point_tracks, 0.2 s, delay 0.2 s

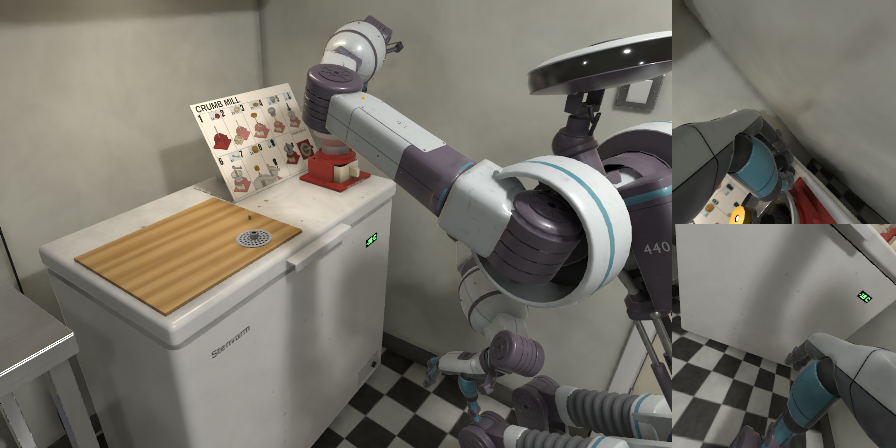R 285 430 1128, -1 88 47, -64 -37 67, 119, tips 21 -14 152, 30 130 154, 6 130 155. L 54 -385 1479, -1 88 48, 57 40 -72, 12, tips 22 -41 152, 35 -72 155, 9 -75 154. Base. Camera 1428, 1 -88 -47
0: (457.2, 361.3, 1.071)
1: (474.3, 415.6, 1.081)
2: (428.7, 380.3, 1.175)
3: (0.021, -0.014, 0.152)
4: (0.030, 0.130, 0.154)
5: (0.006, 0.130, 0.155)
10: (352.9, 65.5, 1.422)
11: (354.8, 105.2, 1.468)
12: (348.8, 103.1, 1.491)
13: (0.022, -0.041, 0.152)
14: (0.035, -0.072, 0.155)
15: (0.009, -0.075, 0.154)
base: (0.000, 0.000, 0.000)

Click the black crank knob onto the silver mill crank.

0: (456.9, 361.2, 1.072)
1: (474.0, 415.4, 1.081)
2: (428.4, 380.2, 1.175)
10: (352.4, 62.1, 1.418)
11: (353.2, 101.7, 1.468)
12: (349.5, 100.4, 1.482)
13: (0.024, -0.068, 0.142)
14: (0.031, -0.059, 0.149)
15: (0.008, -0.061, 0.148)
